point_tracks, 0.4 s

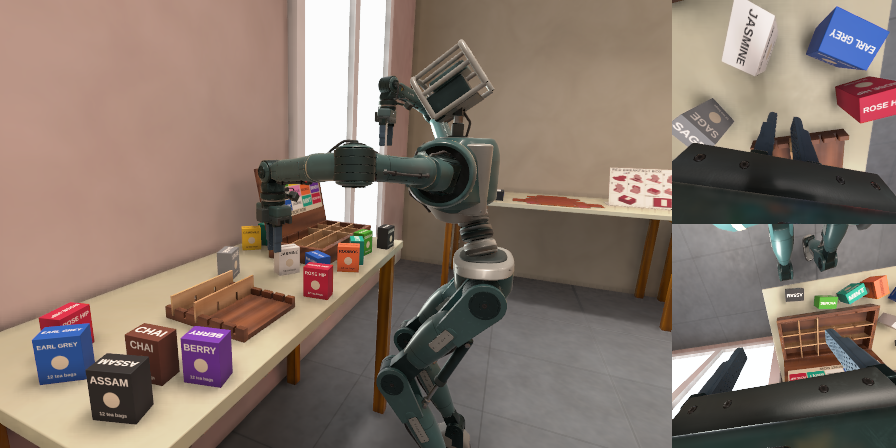R 191 -312 1428, -2 98 22, -36 20 -91, 110. L -172 64 1039, -1 97 22, 66 18 -73, 21. Base. Camera 405, 2 -98 -22
0: (386.5, 109.0, 1.402)
1: (388.7, 141.7, 1.487)
2: (380.7, 141.6, 1.369)
10: (272.4, 203.3, 1.013)
11: (277.3, 247.4, 1.024)
12: (269.5, 244.2, 1.054)
base: (0.000, 0.000, 0.000)

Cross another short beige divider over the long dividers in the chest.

0: (386.5, 108.9, 1.402)
1: (388.7, 141.6, 1.487)
2: (380.7, 141.5, 1.368)
10: (249.9, 209.7, 0.926)
11: (257.2, 257.3, 0.942)
12: (245.9, 254.3, 0.964)
